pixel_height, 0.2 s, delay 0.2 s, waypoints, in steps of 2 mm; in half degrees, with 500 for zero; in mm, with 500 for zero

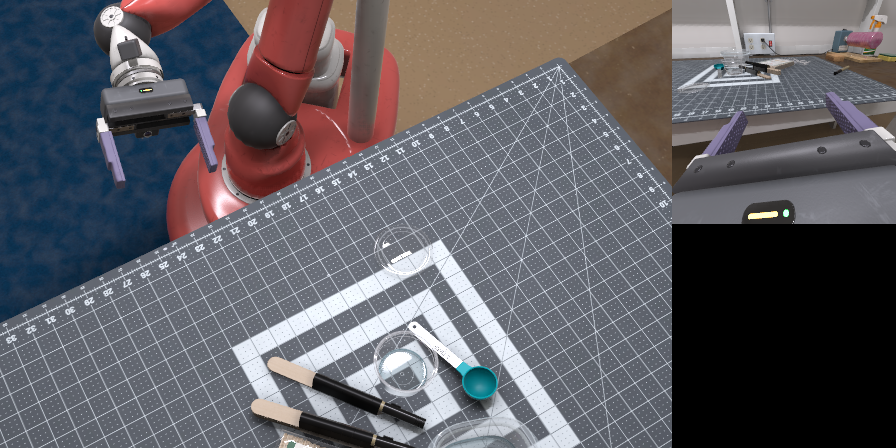R -190 1005 596, 34 7 -94, -91 -22 -34, 110. Camera 1836, 3 89 46, 100 -3 0

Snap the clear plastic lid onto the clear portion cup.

R181168416
